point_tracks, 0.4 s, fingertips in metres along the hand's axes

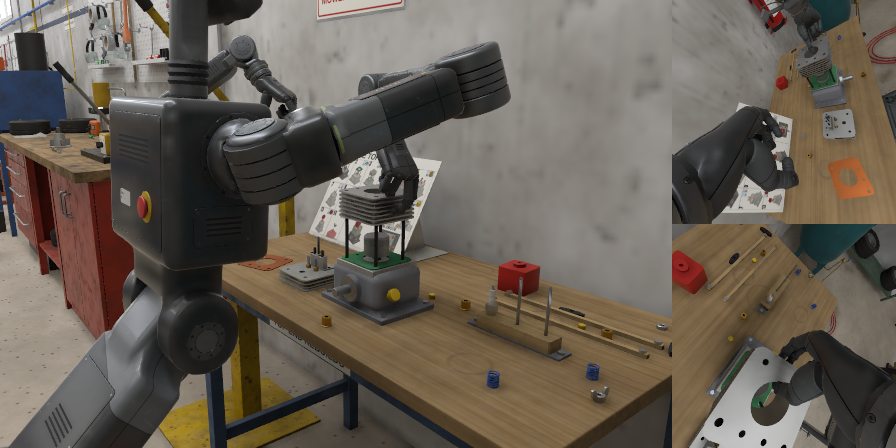R 112 -47 1158, -23 82 52, 56 55 -62, 29, tips 15 28 124, 24 72 125, 5 73 125, -10 43 56, -22 42 51. L -145 -240 1447, 1 97 24, -92 -9 38, 21, tips 17 -22 106, 17 -72 107, 6 -44 74, -10 -41 66, -22 -39 60. Base. Camera 1233, -1 -97 -24
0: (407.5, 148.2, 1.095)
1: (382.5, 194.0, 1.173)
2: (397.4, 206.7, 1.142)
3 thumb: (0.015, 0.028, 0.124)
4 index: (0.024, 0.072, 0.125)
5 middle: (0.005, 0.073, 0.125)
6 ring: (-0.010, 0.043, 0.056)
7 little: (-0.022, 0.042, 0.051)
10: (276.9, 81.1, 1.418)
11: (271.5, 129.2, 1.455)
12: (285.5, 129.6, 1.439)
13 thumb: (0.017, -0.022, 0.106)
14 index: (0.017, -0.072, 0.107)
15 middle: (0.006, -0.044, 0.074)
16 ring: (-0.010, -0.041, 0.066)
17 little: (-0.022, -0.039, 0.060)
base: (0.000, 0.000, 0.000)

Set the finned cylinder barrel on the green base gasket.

0: (407.5, 172.0, 1.104)
1: (384.3, 217.2, 1.178)
2: (394.5, 226.6, 1.157)
3 thumb: (0.019, 0.066, 0.106)
4 index: (0.021, 0.048, 0.118)
5 middle: (0.005, 0.050, 0.116)
6 ring: (-0.011, 0.043, 0.055)
10: (276.8, 81.1, 1.418)
11: (271.3, 129.2, 1.455)
12: (285.5, 129.6, 1.439)
16 ring: (-0.010, -0.041, 0.065)
17 little: (-0.021, -0.039, 0.059)
